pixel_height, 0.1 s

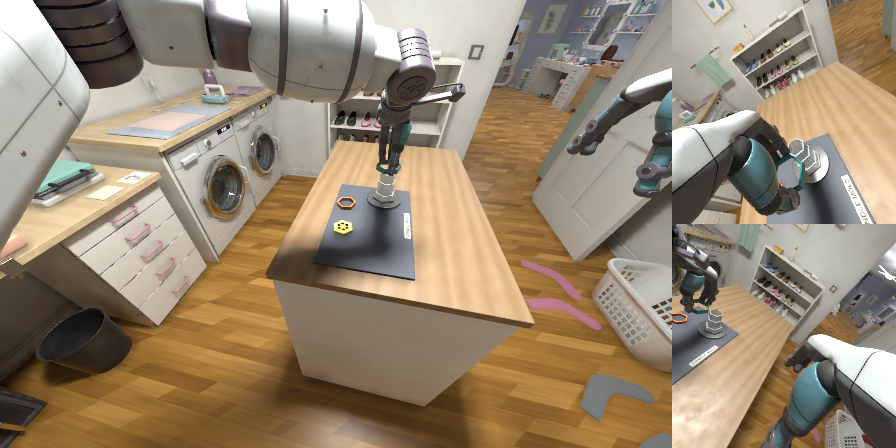R 450 166 342, 0 100 0, 16 0 99, 119, tips 21 -14 152, 30 130 154, 6 130 155. L 146 277 577, 0 100 -2, -1 -2 -100, 55, tips 22 -18 154, 33 -93 155, 9 -93 155. Camera 472, 0 66 75, 100 0 0

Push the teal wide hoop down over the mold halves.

R610162305500500500500 L390152195502489501485t501480498i499509499m500510498
